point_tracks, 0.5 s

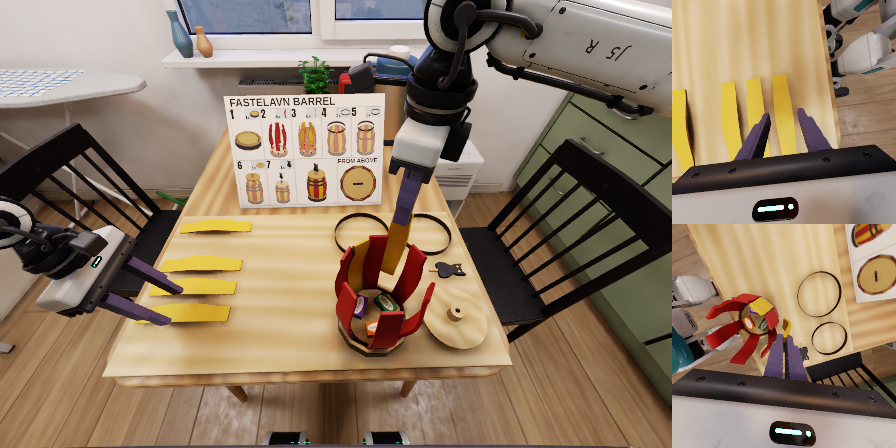R 108 -16 409, 0 66 75, 45 -67 59, 5. L -324 155 487, 35 61 71, 3 75 -66, 51. Base. Head 0 49. Camera 537, 0 -66 -75
0: (421.0, 148.0, 0.319)
1: (399.5, 218.4, 0.402)
2: (404.0, 208.4, 0.417)
10: (105.2, 274.1, 0.402)
11: (159.1, 321.6, 0.464)
12: (174.2, 286.4, 0.510)
base: (0.000, 0.000, 0.000)
head: (-0.002, 0.850)

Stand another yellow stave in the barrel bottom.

0: (449.7, 157.4, 0.306)
1: (419.6, 226.2, 0.391)
2: (427.2, 219.9, 0.400)
10: (105.2, 274.1, 0.402)
11: (159.1, 321.6, 0.464)
12: (174.1, 286.5, 0.511)
head: (-0.005, 0.850)
